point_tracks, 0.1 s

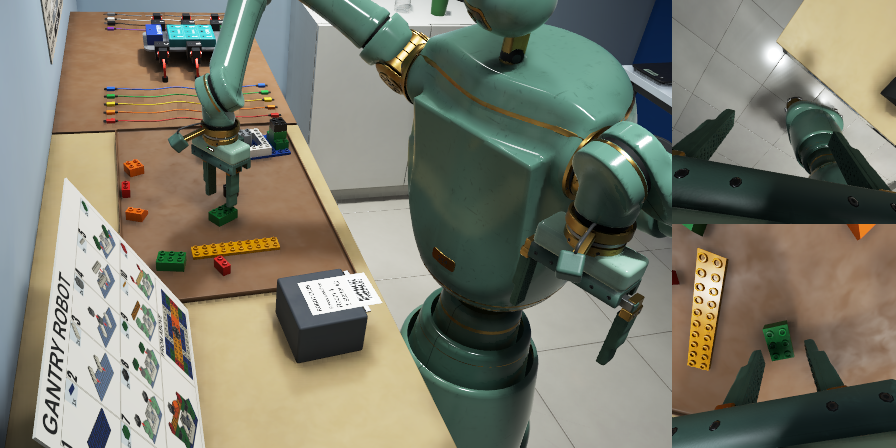R -220 -57 1253, -9 82 57, -77 -42 49, 48. L 265 115 768, -9 82 57, -65 -48 59, 110. Base. Camera 1563, 9 -82 -57
0: (219.5, 137.2, 1.185)
1: (232.4, 200.2, 1.237)
2: (208.4, 186.2, 1.269)
10: (592.2, 238.7, 0.700)
11: (515.1, 291.1, 0.806)
12: (609.7, 354.1, 0.730)
base: (0.000, 0.000, 0.000)

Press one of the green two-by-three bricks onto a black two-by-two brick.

0: (217.5, 139.3, 1.182)
1: (229.5, 203.1, 1.231)
2: (206.3, 188.8, 1.265)
10: (592.5, 238.3, 0.700)
11: (515.4, 290.6, 0.807)
12: (609.9, 353.6, 0.730)
